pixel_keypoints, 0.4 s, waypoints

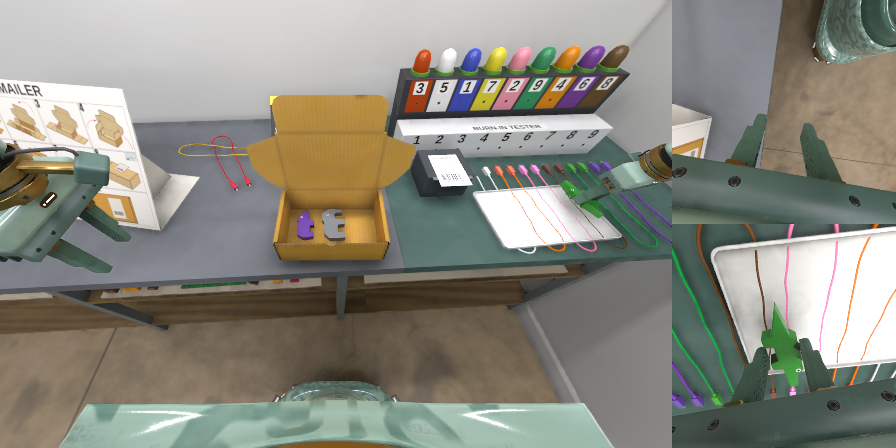R 616 -66 560, -5 36 93, -97 19 -13, 35. L -323 37 326, 0 58 81, 0 81 -58, 40. Base. Head 0 54. Camera 470, 0 -58 -81

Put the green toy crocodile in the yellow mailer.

R834386390767437413750442414 L176449502260566502285511501 B500500500 E498500
